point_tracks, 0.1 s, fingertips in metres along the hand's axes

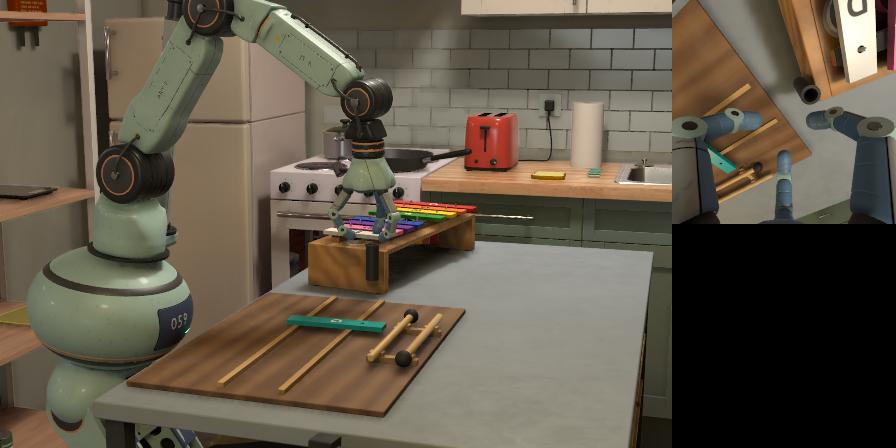R 63 23 1809, 3 97 24, 99 -7 13, 54, tips 0 -35 136, 30 18 136, -30 17 136. Base. Camera 483, -1 -98 -19
0: (367.8, 171.2, 1.780)
1: (349.6, 236.9, 1.804)
2: (389.3, 234.1, 1.814)
3 thumb: (0.000, -0.035, 0.136)
4 index: (0.030, 0.018, 0.136)
5 middle: (-0.030, 0.017, 0.136)
base: (0.000, 0.000, 0.000)

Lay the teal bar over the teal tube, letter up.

0: (361.4, 180.8, 1.732)
1: (342.7, 248.3, 1.755)
2: (383.5, 245.3, 1.766)
3 thumb: (0.000, -0.034, 0.136)
4 index: (0.031, 0.018, 0.137)
